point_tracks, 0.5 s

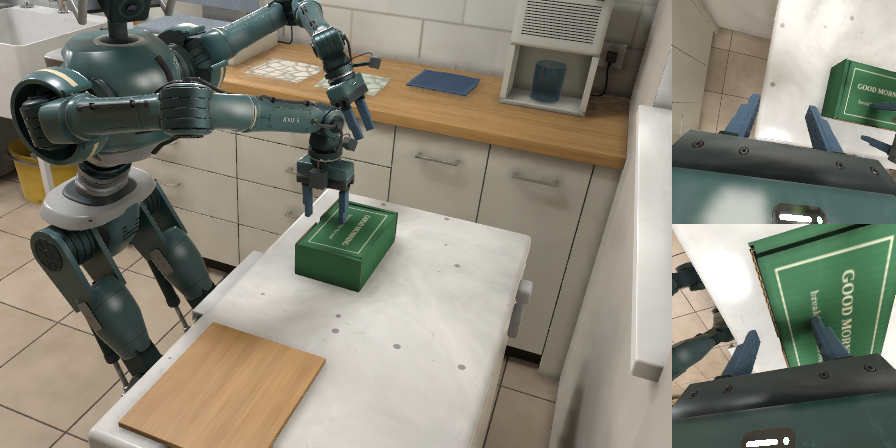R -22 -22 1373, -1 88 48, 91 20 -35, 68. L 64 -219 1501, 39 88 28, -40 44 -81, 60. Base. Camera 748, 5 -87 -50
0: (324.4, 160.5, 1.315)
1: (305.9, 208.8, 1.388)
2: (343.5, 216.8, 1.357)
10: (342.3, 80.1, 1.467)
11: (356.1, 134.3, 1.468)
12: (368.7, 123.2, 1.533)
base: (0.000, 0.000, 0.000)

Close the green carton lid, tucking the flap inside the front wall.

0: (324.7, 147.9, 1.298)
1: (304.9, 197.2, 1.372)
2: (344.3, 205.6, 1.340)
10: (342.5, 80.2, 1.467)
11: (356.2, 134.4, 1.468)
12: (368.8, 123.3, 1.533)
